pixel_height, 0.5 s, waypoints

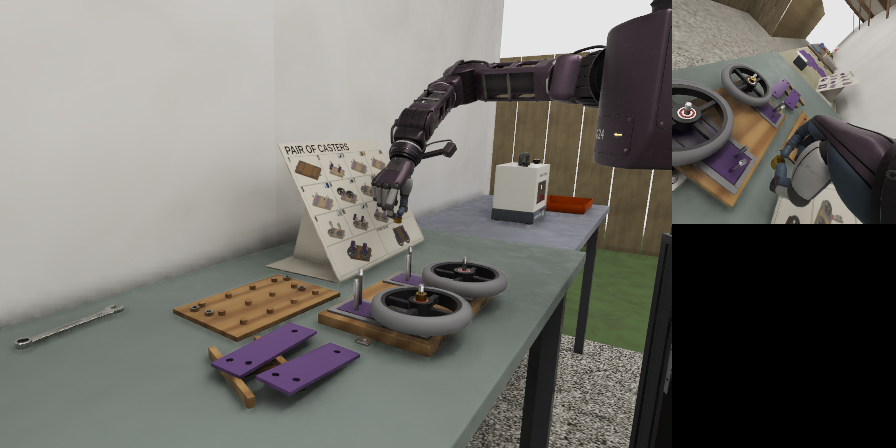R 117 174 871, 0 100 0, -57 0 -82, 4, tips 14 27 90, 15 49 93, 6 37 54, -8 35 49, -18 35 44. Base. Camera 307, 0 21 98, 100 -1 0

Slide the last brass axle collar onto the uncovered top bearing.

R450239110500452499496t500505498i500495498m500500500r500499501l500500500 B500500500
